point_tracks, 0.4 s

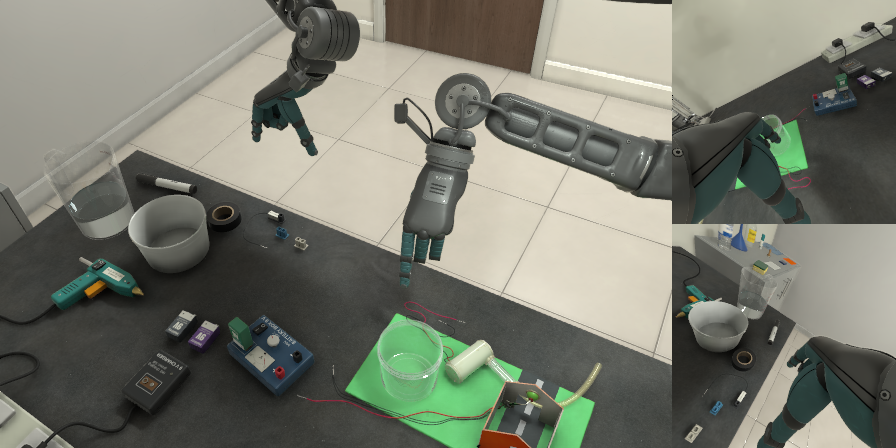R -91 -141 990, 9 78 62, -85 -26 45, 72, tips 15 -12 123, 15 105 124, 6 44 75, -10 40 67. L 116 39 840, -1 67 74, 33 -69 64, 72, tips 15 12 123, 15 -105 124, 6 -44 74, -10 -40 67. Base. Camera 740, -7 -71 -70
0: (270.8, 76.2, 0.915)
1: (304.2, 146.7, 0.969)
2: (260.9, 136.3, 1.011)
3: (0.015, -0.012, 0.123)
4: (0.015, 0.105, 0.124)
5: (0.006, 0.044, 0.075)
6: (-0.010, 0.040, 0.067)
10: (425.1, 191.2, 0.751)
11: (421.9, 228.0, 0.869)
12: (406.4, 273.5, 0.810)
13: (0.015, 0.012, 0.123)
14: (0.015, -0.105, 0.124)
15: (0.006, -0.044, 0.074)
16: (-0.010, -0.040, 0.067)
base: (0.000, 0.000, 0.000)

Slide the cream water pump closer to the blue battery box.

0: (274.6, 81.6, 0.911)
1: (303.8, 149.4, 0.971)
2: (270.5, 145.8, 0.995)
3: (0.015, 0.006, 0.120)
4: (0.015, 0.083, 0.114)
5: (0.006, 0.044, 0.074)
6: (-0.010, 0.040, 0.066)
10: (438.3, 195.0, 0.746)
11: (436.9, 245.3, 0.848)
12: (418.4, 272.9, 0.808)
13: (0.015, -0.007, 0.121)
14: (0.014, -0.083, 0.114)
15: (0.006, -0.043, 0.075)
